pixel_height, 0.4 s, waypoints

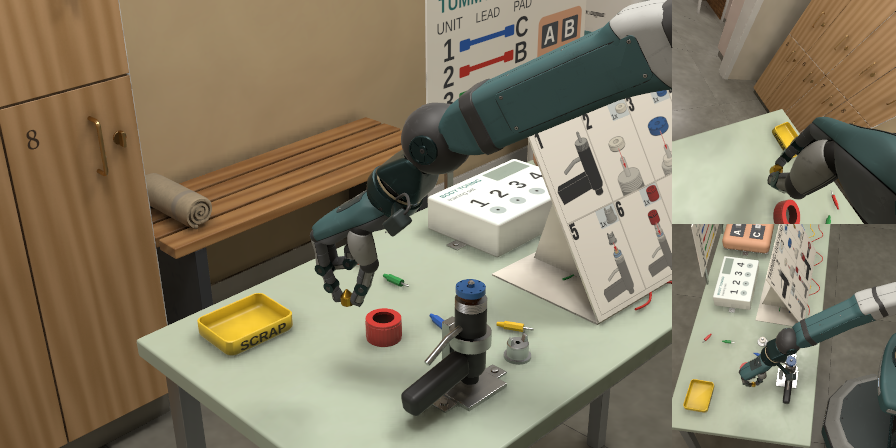R -16 575 984, 1 100 0, -87 1 49, 3, tips 15 33 124, 16 58 126, 7 44 63. Camera 704, -2 44 90, 100 5 0

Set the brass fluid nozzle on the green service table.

R339352043500500501498t501509497i501490497m500500500
